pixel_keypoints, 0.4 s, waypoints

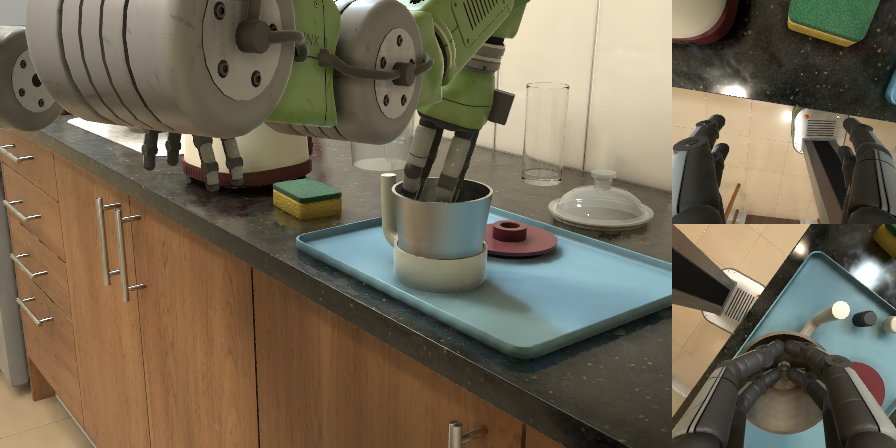R 97 -24 882, -24 90 36, 29 -29 91, 0, tips 19 -6 146, 18 7 146, -18 11 147, -18 -12 147. L -189 -73 1079, 1 95 30, 68 22 -70, 126, tips 18 74 147, 18 -74 147, -18 -74 147, -18 74 147. Base. Camera 333, -1 -95 -30

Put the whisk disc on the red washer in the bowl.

R622304500587471493592458506t500492501i500508501m500503500r500498500 L350277500 B500500500
